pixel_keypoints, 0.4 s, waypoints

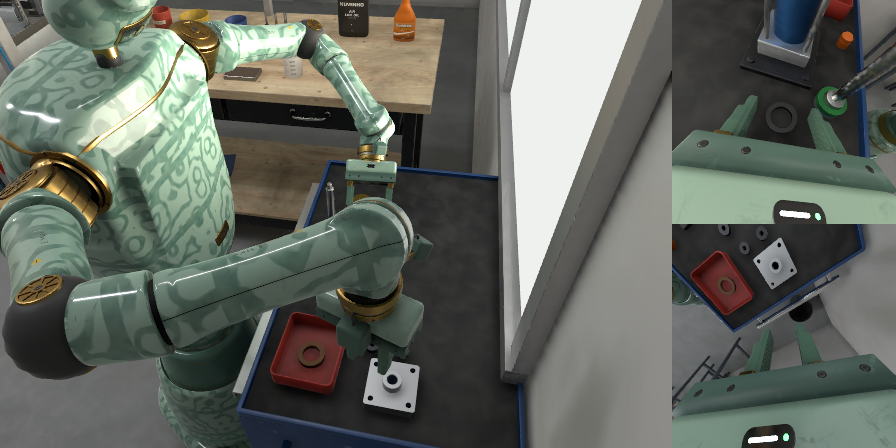R 41 164 614, 5 71 71, 85 34 -40, 32. L 71 -20 1101, -8 99 -11, -99 -7 12, 72. Base. Camera 795, -5 -70 -71

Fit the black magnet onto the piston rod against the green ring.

R531609500 L535410504510486504551490504 B500500500
